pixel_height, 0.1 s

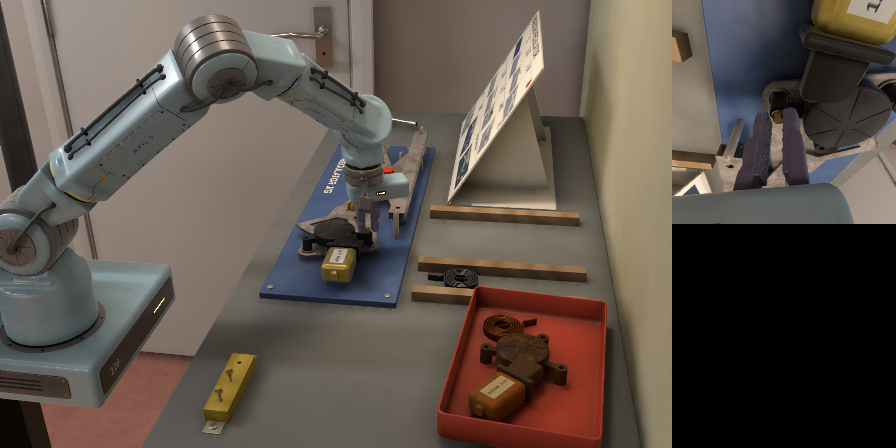R 25 672 1306, 0 100 0, -98 0 -22, 12. Base. Camera 727, -2 46 89, 100 4 0

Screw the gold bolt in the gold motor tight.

R364224055500480500488
